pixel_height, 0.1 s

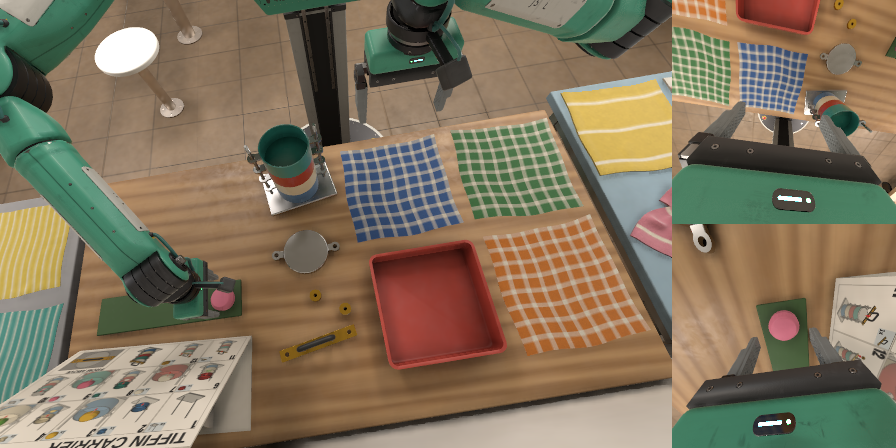R -325 687 96, -1 100 0, 16 0 -99, 74. L 76 385 338, 0 100 0, -99 0 -14, 110. Base. Camera 763, -6 93 36, 100 6 0

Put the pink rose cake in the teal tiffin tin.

R212295072 L400107379500500500500 B500500500
